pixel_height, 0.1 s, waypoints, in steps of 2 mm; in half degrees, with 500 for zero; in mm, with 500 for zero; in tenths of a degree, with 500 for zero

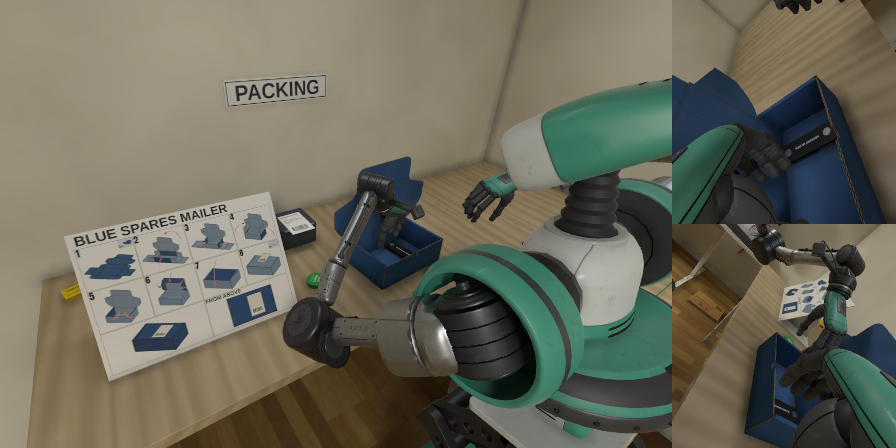R 427 485 851, -29 96 1, -87 -25 -43, 68, tips 15 5 124, 21 88 125, 4 88 125, -12 88 121, -28 90 109. L 156 522 794, -9 99 10, -61 3 -79, 50, tips 15 -14 124, 21 -79 125, 4 -79 125, -12 -80 121, -28 -82 109. Base. Camera 1456, 2 52 85, 100 -3 0

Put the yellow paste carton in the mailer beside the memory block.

R482216485500500500501t500500500i500500500m500500500r500500500l500500500 L368246471498480498501t500501500i500500500m500501500r500500500l500499500 B500500500
